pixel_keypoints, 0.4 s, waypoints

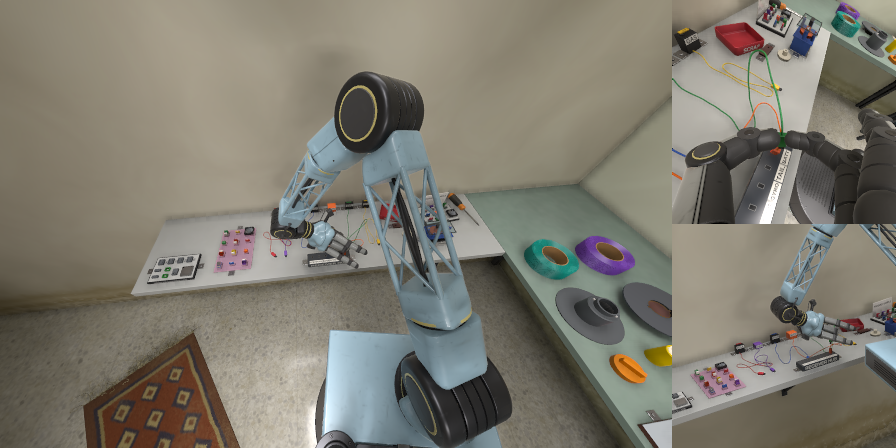R 42 72 891, 77 27 58, 40 50 -77, 5, tips 0 -17 159, 30 103 172, 0 11 160, -30 108 170. Camera 831, 0 -64 -77

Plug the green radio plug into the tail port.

R472525524500529496501532507t500515491i500496502m500478486r500504497
